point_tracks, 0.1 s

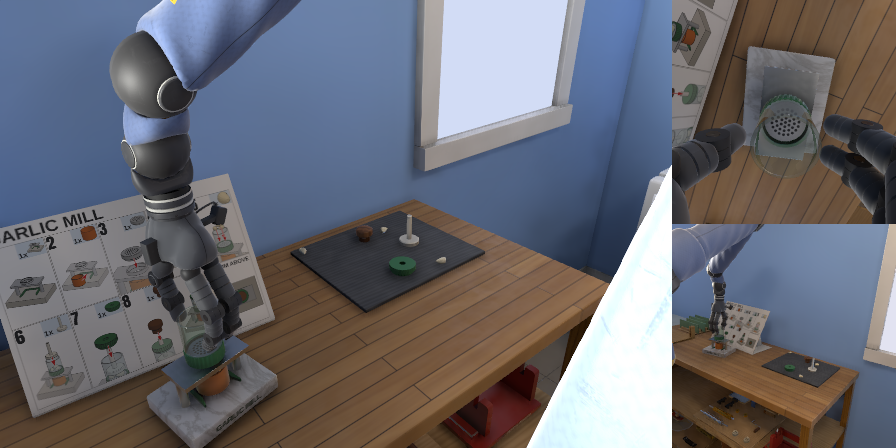R -204 142 686, 5 89 45, 80 24 -56, 68, tips 0 -46 176, 15 45 178, -15 45 178. Base. Camera 583, -5 -89 -45
0: (179.7, 248.6, 0.633)
1: (177.6, 309.7, 0.711)
2: (215.5, 330.7, 0.662)
3: (0.000, -0.046, 0.176)
4: (0.015, 0.045, 0.178)
5: (-0.015, 0.045, 0.178)
base: (0.000, 0.000, 0.000)

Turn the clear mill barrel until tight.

0: (179.5, 248.3, 0.632)
1: (168.4, 316.8, 0.695)
2: (223.7, 322.4, 0.677)
